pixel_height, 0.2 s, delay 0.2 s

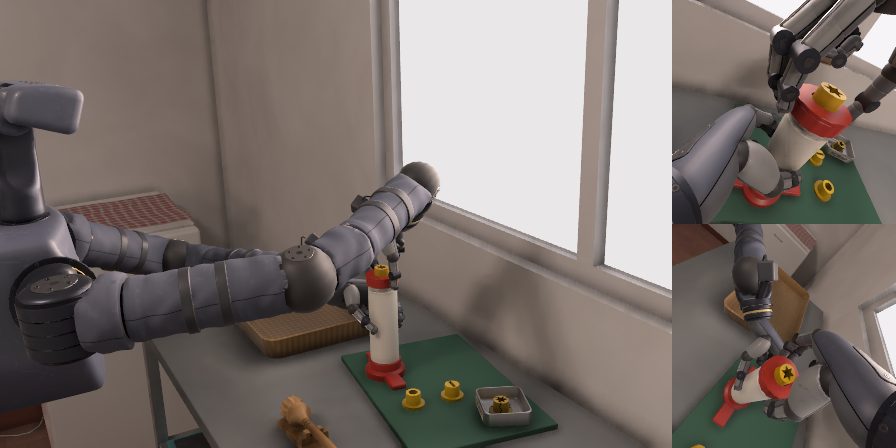R 61 514 1335, -1 100 0, -43 0 90, 65, tips 15 6 125, 24 87 126, 6 87 126, -10 40 66, -22 39 59. L 64 609 1334, 50 50 -71, -82 0 -58, 44, tips 16 -15 124, 24 -72 125, 6 -75 125, -10 -43 56, -22 -42 51. Base. Camera 725, -1 29 96, 100 5 0

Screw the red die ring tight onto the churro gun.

R381274212500462500500t500501500i500500500m500500500r500500500l500500500 L386324112500500501485t504454484i497521493m499522493r500500500l500500500 B500500500
